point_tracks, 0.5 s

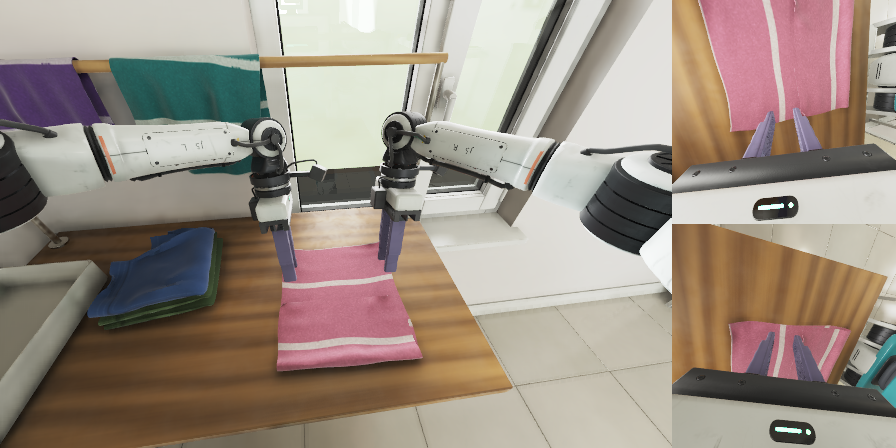R 109 77 540, -3 91 42, 13 42 -90, 35. L -94 92 523, 10 90 43, 11 42 -90, 35. Base. Head 0 42. Camera 466, 0 -74 -67
0: (393.2, 206.3, 0.490)
1: (382.2, 252.2, 0.565)
2: (390.3, 266.3, 0.515)
10: (278.0, 214.8, 0.471)
11: (288.6, 275.8, 0.499)
12: (290.0, 260.4, 0.548)
base: (0.000, 0.000, 0.000)
head: (0.000, 0.734)

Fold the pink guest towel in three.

0: (390.3, 194.1, 0.506)
1: (378.2, 232.3, 0.599)
2: (384.8, 248.0, 0.556)
10: (282.7, 202.0, 0.486)
11: (292.6, 256.5, 0.538)
12: (292.9, 239.8, 0.581)
head: (-0.002, 0.733)
